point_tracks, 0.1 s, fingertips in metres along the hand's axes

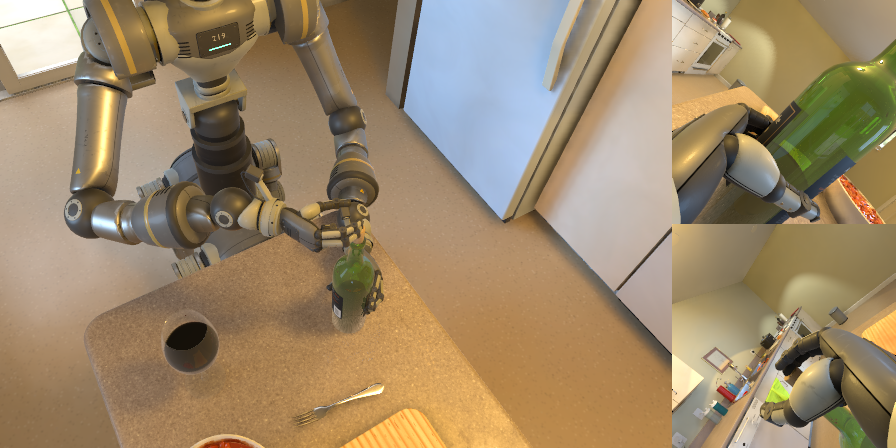R 24 -15 927, 93 -30 22, 37 73 -57, 37, tips 12 15 105, 20 64 105, 8 65 105, -8 34 55, -18 33 50. L 30 140 1101, -51 69 -51, -86 -39 34, 73, tips 13 6 105, 18 -84 106, 3 -76 107, -11 -77 103, -23 -76 91. Camera 1080, 3 -59 -81
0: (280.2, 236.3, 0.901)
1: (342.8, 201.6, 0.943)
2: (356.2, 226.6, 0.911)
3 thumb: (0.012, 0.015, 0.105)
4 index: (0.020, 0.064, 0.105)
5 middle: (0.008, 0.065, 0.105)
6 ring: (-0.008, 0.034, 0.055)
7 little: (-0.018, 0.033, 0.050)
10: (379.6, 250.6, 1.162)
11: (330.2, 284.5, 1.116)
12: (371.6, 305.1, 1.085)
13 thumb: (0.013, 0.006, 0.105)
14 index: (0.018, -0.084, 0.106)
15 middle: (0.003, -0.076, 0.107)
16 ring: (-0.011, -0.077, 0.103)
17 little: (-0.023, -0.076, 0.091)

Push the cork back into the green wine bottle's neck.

0: (280.8, 243.8, 0.910)
1: (343.4, 210.6, 0.953)
2: (355.8, 235.4, 0.924)
3 thumb: (0.012, 0.015, 0.104)
4 index: (0.019, 0.063, 0.105)
5 middle: (0.001, 0.060, 0.103)
7 little: (-0.018, 0.033, 0.049)
10: (380.2, 251.2, 1.160)
11: (334.0, 287.1, 1.113)
12: (368.9, 304.3, 1.086)
13 thumb: (0.007, -0.007, 0.106)
14 index: (0.018, -0.080, 0.107)
15 middle: (0.003, -0.068, 0.106)
16 ring: (-0.010, -0.074, 0.103)
17 little: (-0.023, -0.075, 0.092)
